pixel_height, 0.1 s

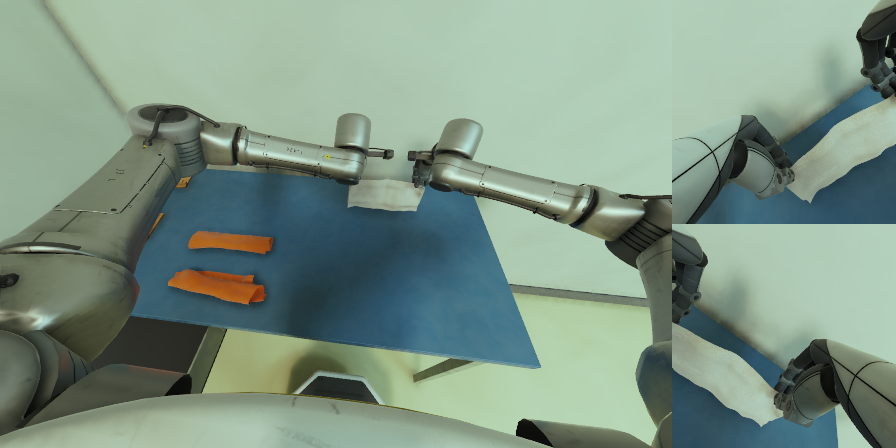R 255 458 544, 0 100 0, 12 0 99, 0, tips 18 47 131, 23 62 135, 7 62 134, -11 58 132. L 63 458 563, 0 100 -1, -11 -1 -99, 0, tips 18 -47 132, 21 -62 135, 6 -60 134, -11 -56 131. Base. Head 6 50. Camera 739, 0 77 64, 100 0 0

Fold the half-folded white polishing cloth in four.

R417182280t502524488i498482492m499492496r500500500 L355179281t503473485i501519492m500507497r500500500 B500500500 E500500
